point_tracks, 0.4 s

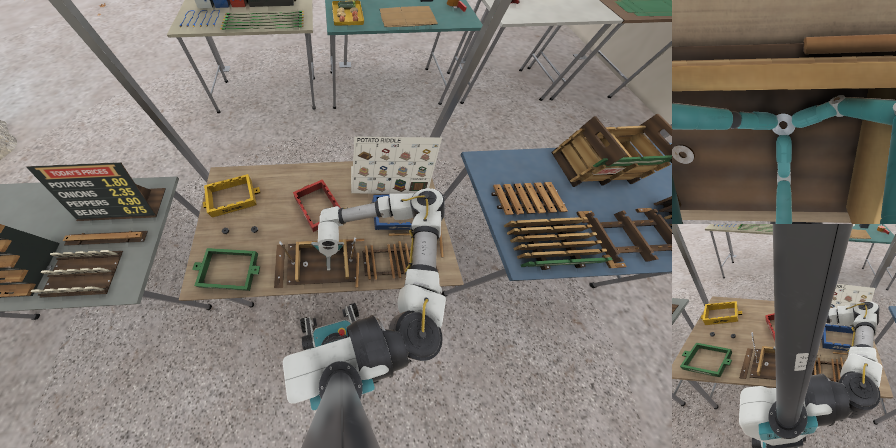R -37 164 1100, -3 42 91, 88 44 -18, 17, tips 0 -14 166, 13 8 167, -13 7 167. Base. Camera 1052, 0 -44 -90
0: (327.4, 248.5, 0.992)
1: (324.1, 254.6, 1.104)
2: (330.6, 258.0, 1.097)
3: (0.000, -0.014, 0.166)
4: (0.013, 0.008, 0.167)
5: (-0.013, 0.007, 0.167)
base: (0.000, 0.000, 0.000)

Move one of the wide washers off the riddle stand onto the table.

0: (329.8, 240.5, 0.959)
1: (327.5, 248.5, 1.069)
2: (331.6, 250.4, 1.066)
3: (0.000, -0.006, 0.161)
4: (0.002, 0.002, 0.160)
5: (-0.002, 0.001, 0.160)
